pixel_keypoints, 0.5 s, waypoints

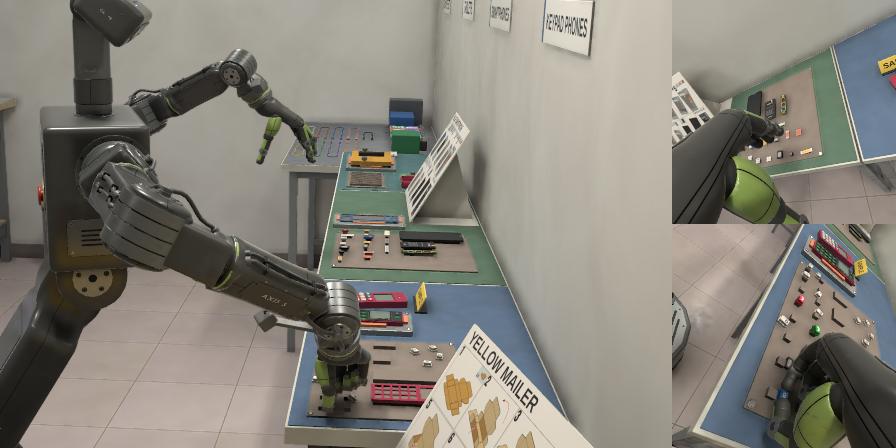R -8 282 1417, -3 97 24, 13 -24 96, 2, tips 18 34 106, 18 58 108, 7 44 69, -10 40 61, -21 40 55. L -110 -145 2038, -3 97 25, -95 5 -31, 96, tips 15 12 123, 21 -106 124, 4 -106 125, -13 -107 122, -28 -104 102. Base. Camera 1505, 3 -97 -24

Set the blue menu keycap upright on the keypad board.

R497633496494747498495740495t500504498i501496498m500500496r500501497l500501498 L450320500424402500475400500 B500500500
